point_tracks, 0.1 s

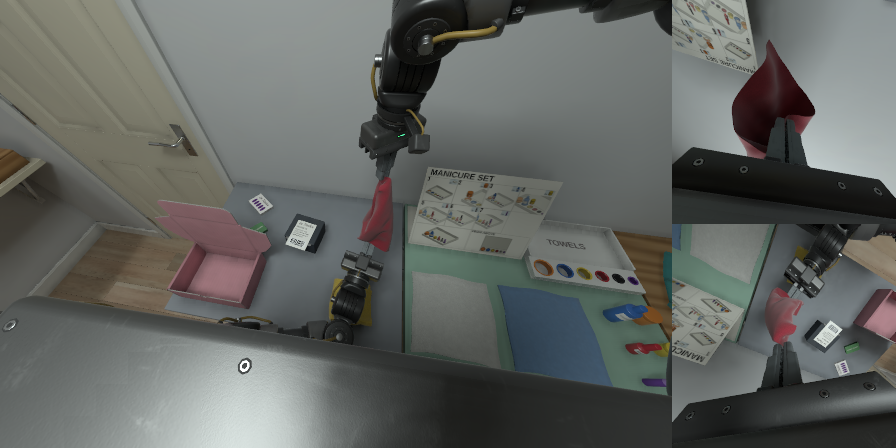R 102 -112 487, 0 56 83, -88 40 -26, 2. L 109 35 661, 37 -87 33, -92 -32 21, 2. Base. Head 8 56. Camera 783, 0 -56 -83
0: (393.8, 119.9, 0.388)
1: (386.0, 170.0, 0.490)
2: (377.7, 173.3, 0.485)
10: (358.2, 273.2, 0.621)
11: (368.5, 233.7, 0.663)
12: (375.5, 236.1, 0.658)
base: (0.000, 0.000, 0.000)
head: (0.141, 0.979)

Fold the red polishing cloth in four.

0: (393.1, 119.8, 0.388)
1: (385.2, 170.0, 0.490)
2: (377.6, 173.1, 0.485)
10: (357.8, 273.0, 0.621)
11: (368.4, 233.7, 0.663)
12: (374.9, 235.9, 0.659)
head: (0.139, 0.979)
